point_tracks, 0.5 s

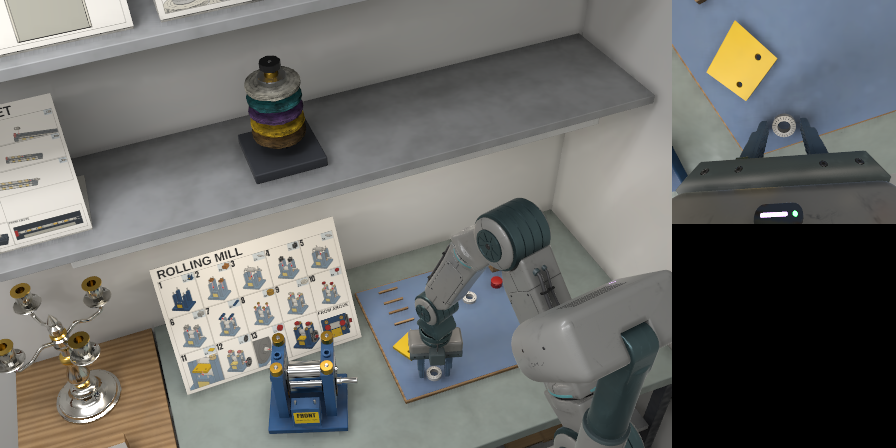R 218 325 1675, 7 73 68, 100 -7 -3, 45. Base. Camera 1417, -6 -73 -68
0: (434.4, 335.3, 1.594)
1: (418.5, 370.4, 1.676)
2: (448.0, 368.6, 1.674)
base: (0.000, 0.000, 0.000)

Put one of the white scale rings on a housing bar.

0: (434.4, 336.3, 1.595)
1: (418.4, 371.3, 1.678)
2: (447.9, 369.5, 1.676)
